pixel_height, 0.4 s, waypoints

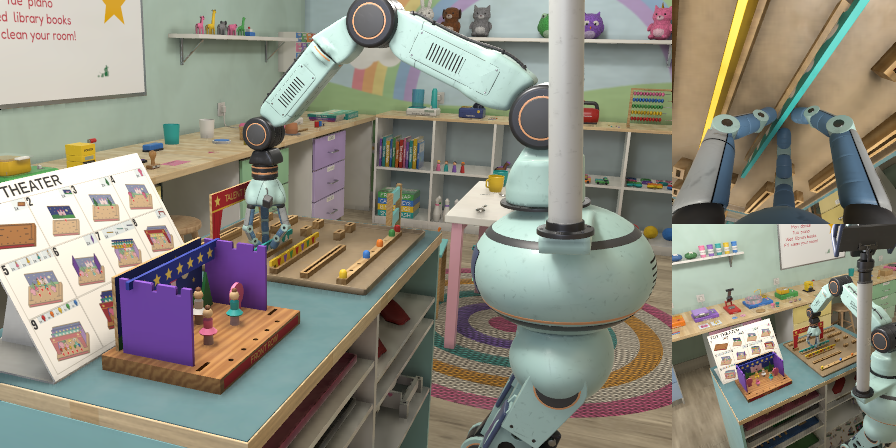R -151 440 1532, 2 100 0, -93 1 36, 21, tips 0 -19 147, 15 9 146, -16 9 147. Base. Camera 476, 1 25 97, 100 -2 0

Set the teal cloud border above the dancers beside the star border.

R265242034500500500491t500506500i497498501m504498500 B500500500
